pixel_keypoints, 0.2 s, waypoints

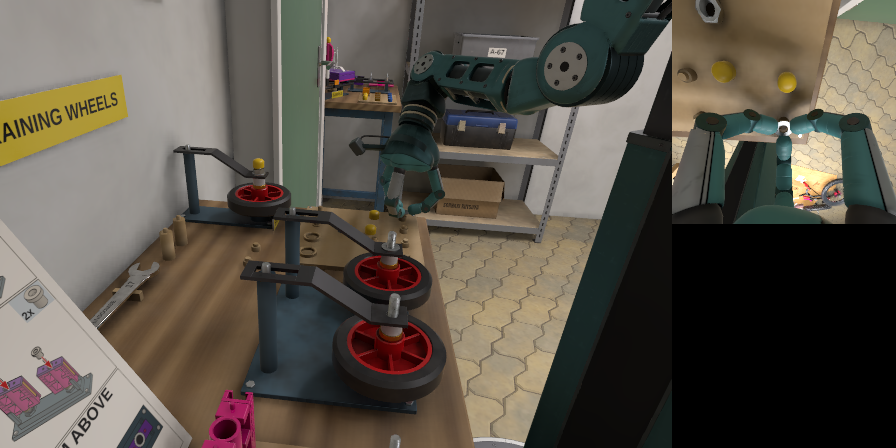R 121 -18 782, -5 90 43, 51 -35 78, 16, tips 0 -17 136, 14 8 136, -13 8 136. Base. Camera 329, 4 -90 -43

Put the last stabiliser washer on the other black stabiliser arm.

R575364480564467489569462473t500502498i496497497m504498497 B500500500
